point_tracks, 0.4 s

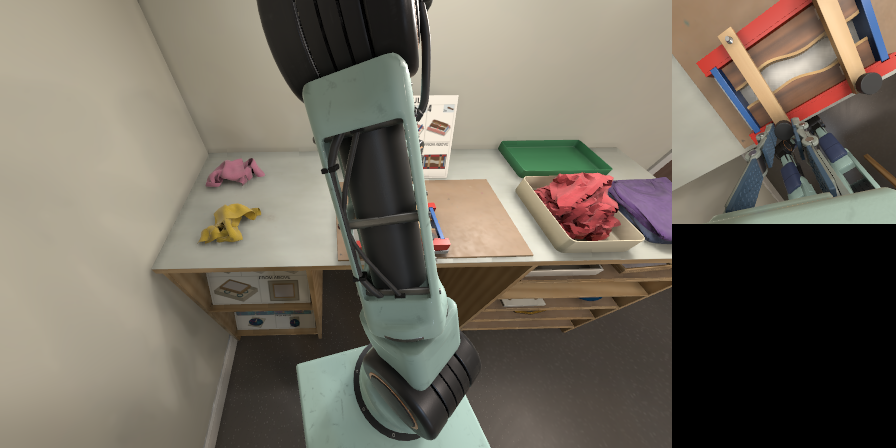R 131 34 716, 0 63 77, 97 18 -15, 28. Base. Camera 670, 0 -64 -77
0: (387.6, 206.0, 0.623)
1: (372.4, 233.2, 0.720)
2: (389.2, 236.4, 0.713)
base: (0.000, 0.000, 0.000)

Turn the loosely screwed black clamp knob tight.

0: (387.5, 206.2, 0.623)
1: (369.8, 233.1, 0.720)
2: (391.9, 237.0, 0.711)
